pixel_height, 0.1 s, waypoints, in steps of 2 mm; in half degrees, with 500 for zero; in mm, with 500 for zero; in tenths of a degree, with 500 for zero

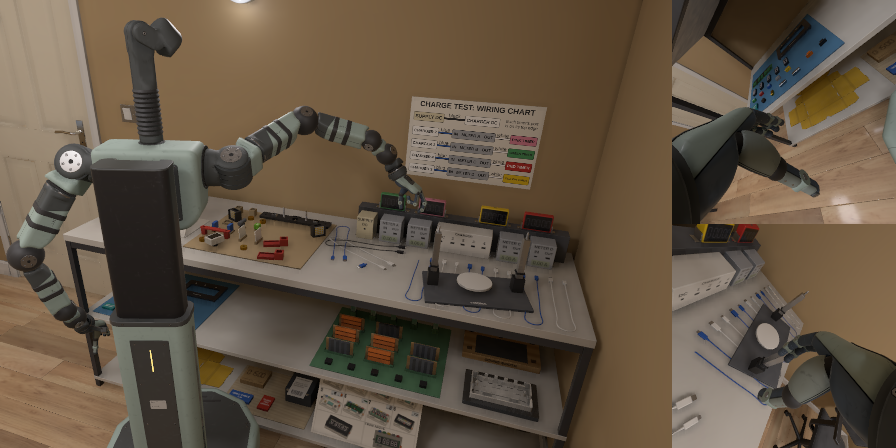R 272 589 1499, -1 100 0, 92 1 -39, 51, tips 13 8 104, 20 71 105, 5 72 105, -8 34 56. L -798 1092 1380, 2 100 1, 4 1 -100, 81, tips 13 10 103, 18 -89 104, 3 -90 105, -11 -90 102. Base. Camera 1620, 1 40 92, 100 -3 0

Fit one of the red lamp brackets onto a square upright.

R391210505500516500500t500500500i500500500m500500500r500500499 L100341264500500500500t500500500 B500501500
